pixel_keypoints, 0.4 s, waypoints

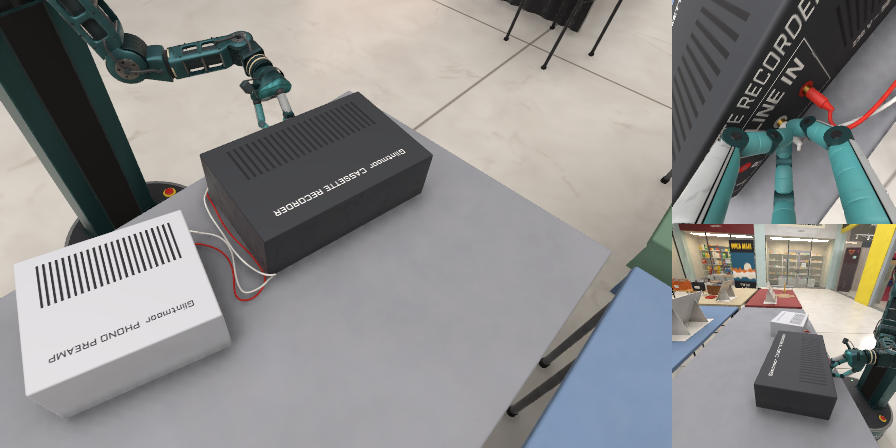R -121 -216 1050, 31 93 18, -53 1 85, 0, tips 0 2 143, 10 6 151, -10 6 151. Base. Camera 1563, 6 -61 -79

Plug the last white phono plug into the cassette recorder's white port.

R432292499451364497447367503t500500501i481489487m519490487 B500500499
